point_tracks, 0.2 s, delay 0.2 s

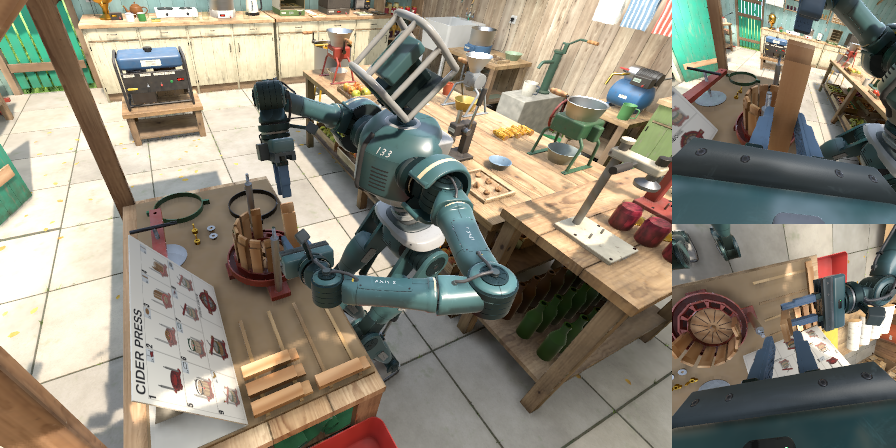R -121 -78 810, 10 94 32, 42 25 -87, 27. L -105 38 839, -42 -41 81, 91 -21 37, 29. Base. Camera 846, 5 -77 -64
0: (275.0, 137.4, 0.772)
1: (280.4, 188.2, 0.830)
2: (286.1, 191.5, 0.789)
10: (310.0, 264.0, 0.742)
11: (301.3, 236.5, 0.848)
12: (282.2, 241.2, 0.830)
base: (0.000, 0.000, 0.000)

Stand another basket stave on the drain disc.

0: (275.7, 140.3, 0.773)
1: (280.9, 190.8, 0.831)
2: (286.7, 194.2, 0.790)
10: (310.0, 264.1, 0.742)
11: (299.7, 237.0, 0.846)
12: (284.0, 240.8, 0.831)
